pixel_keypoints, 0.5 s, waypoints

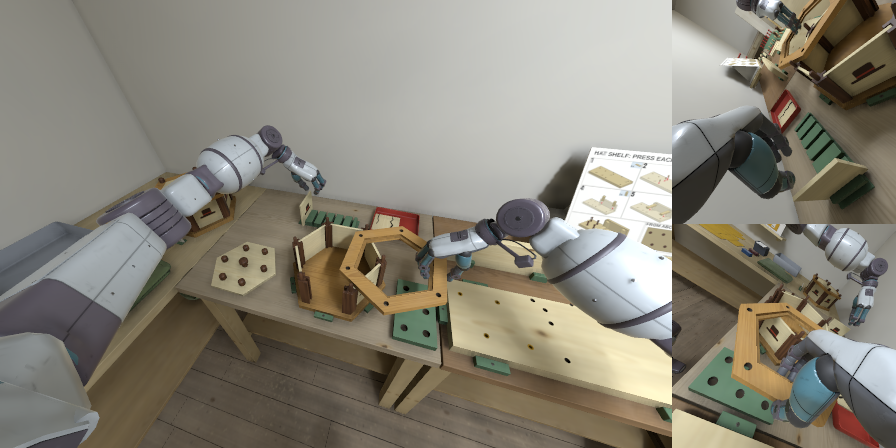R 293 142 646, 3 75 66, -94 -20 27, 40, tips 22 27 153, 34 87 154, 9 87 155. L -103 -150 936, 14 42 90, -95 -19 23, 25, tips 21 -35 153, 34 -80 155, 9 -81 154. Base. Head 12 41. Camera 681, 0 -75 -66

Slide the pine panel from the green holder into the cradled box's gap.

R613529500608575503592569497t502526493i499486497m499486496 L460426526463451524474453519t500500500i500500500m500500499 B500500500
